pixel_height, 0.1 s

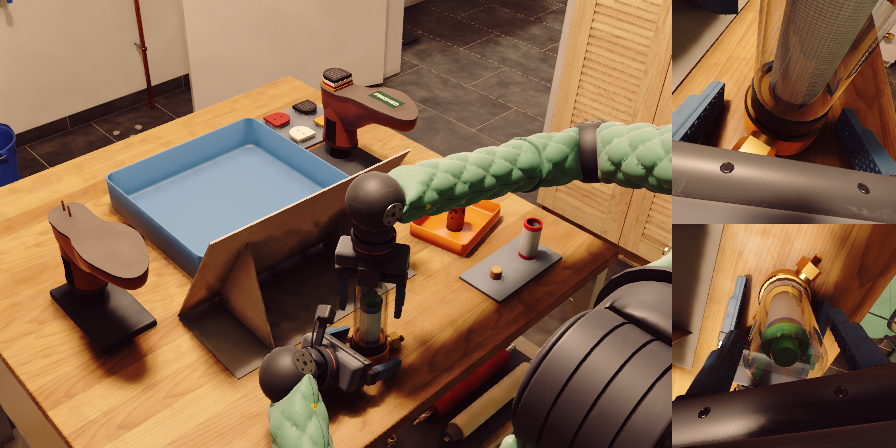R 62 876 942, 0 100 0, 98 0 -22, 80. L 61 974 940, 61 42 68, 74 0 -67, 104. Camera 993, 0 60 80, 100 -1 0

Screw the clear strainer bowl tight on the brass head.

R370301124 L366345026500500500500
